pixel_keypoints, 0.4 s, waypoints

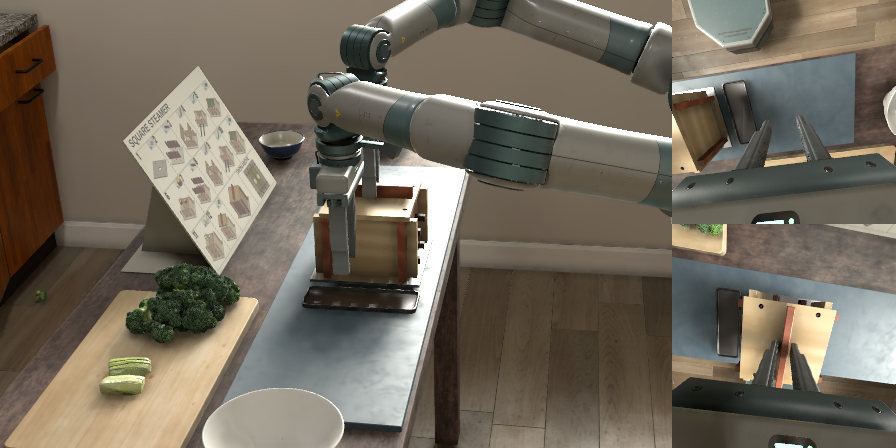R 62 -65 2000, 5 90 44, 20 -44 88, 22. L 14 53 1742, 5 90 44, -20 44 -88, 46. Base. Camera 976, -5 -90 -44

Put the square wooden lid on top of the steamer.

R531326493532428493536413493 L504444500504564500512535500 B500500500
